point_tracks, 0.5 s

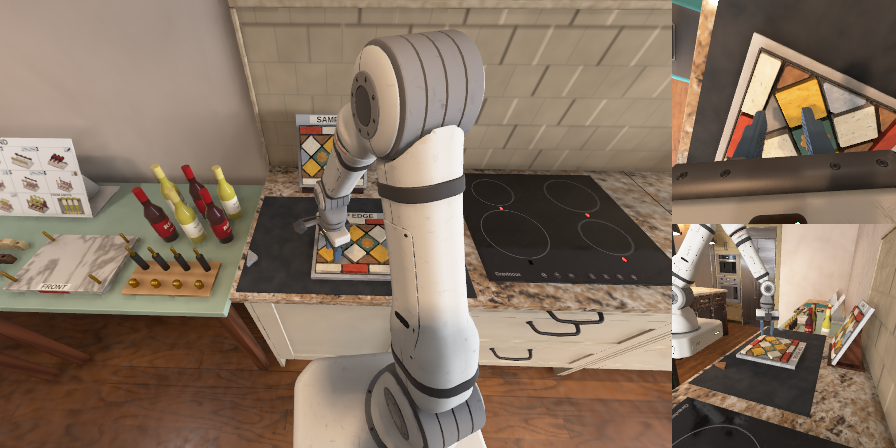R -8 78 774, 0 67 75, -45 -66 59, 37. Base. Camera 1603, 0 -66 -75
0: (331.7, 222.3, 0.684)
1: (336.7, 257.0, 0.757)
2: (327.9, 242.9, 0.791)
base: (0.000, 0.000, 0.000)

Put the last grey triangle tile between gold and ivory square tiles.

0: (286.2, 220.9, 0.688)
1: (299.9, 252.2, 0.768)
2: (284.2, 244.2, 0.787)
